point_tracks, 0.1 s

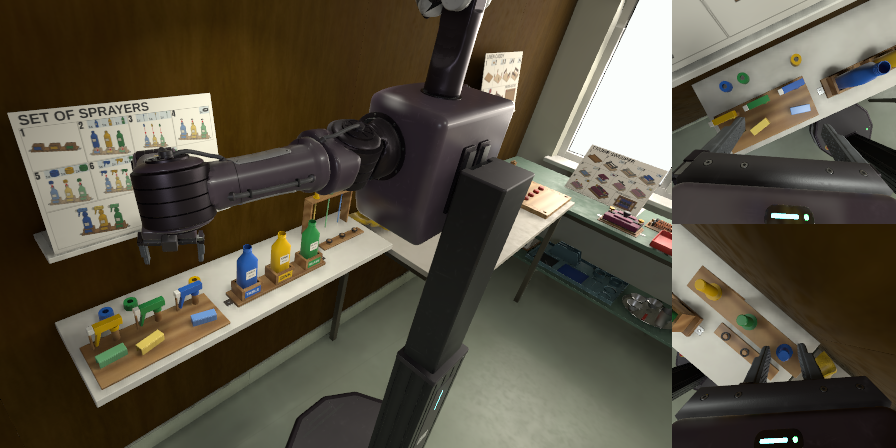R 29 -155 1587, -44 75 48, 1 -54 84, 38. L -391 79 981, -19 66 72, 96 -3 28, 110. Base. Camera 1691, 13 -84 -53
0: (356.9, 157.8, 1.529)
1: (342.6, 186.8, 1.562)
2: (342.4, 180.0, 1.612)
10: (168.3, 222.9, 0.894)
11: (201.7, 254.5, 1.000)
12: (144.1, 257.3, 0.963)
base: (0.000, 0.000, 0.000)

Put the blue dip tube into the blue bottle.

0: (356.9, 157.8, 1.529)
1: (342.5, 184.5, 1.578)
2: (342.4, 182.2, 1.596)
10: (168.4, 222.9, 0.894)
11: (201.8, 254.4, 0.999)
12: (144.2, 257.3, 0.963)
